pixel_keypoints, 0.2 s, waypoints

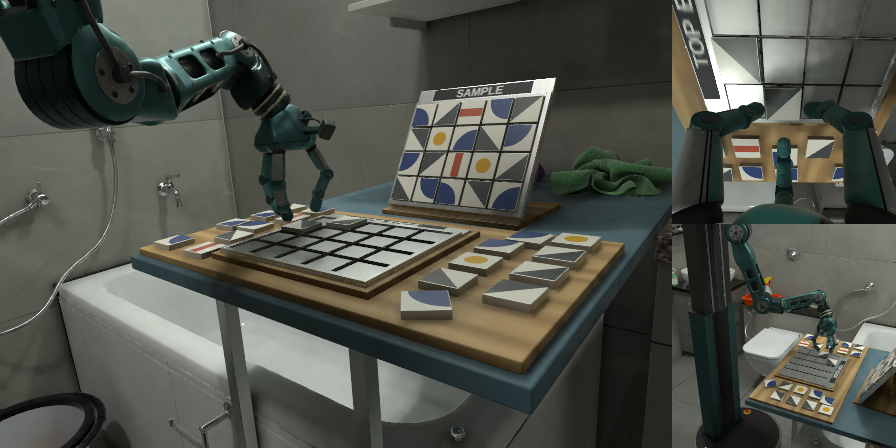R -69 -28 756, 10 97 22, -94 16 -29, 53, tips 0 -35 152, 31 18 153, -30 17 153. Base. Camera 211, -8 -97 -24

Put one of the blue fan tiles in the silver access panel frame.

R427360540459461539414472537t500500500i500500500m500500500 B500500500
